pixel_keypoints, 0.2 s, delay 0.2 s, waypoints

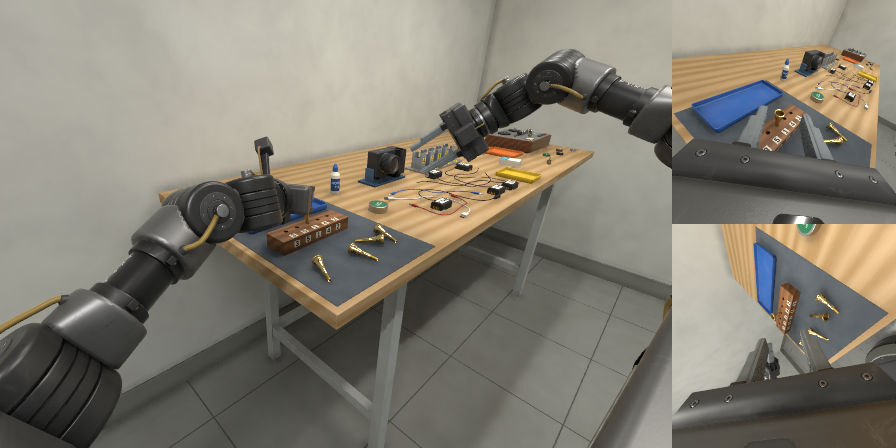R 187 -144 749, -81 49 33, 57 79 23, 46. L -79 -61 693, 18 -16 97, 98 11 -17, 46. Camera 373, 3 -91 -42

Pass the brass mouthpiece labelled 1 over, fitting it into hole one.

R636352501577381500592418500 L438459498475455498444451498
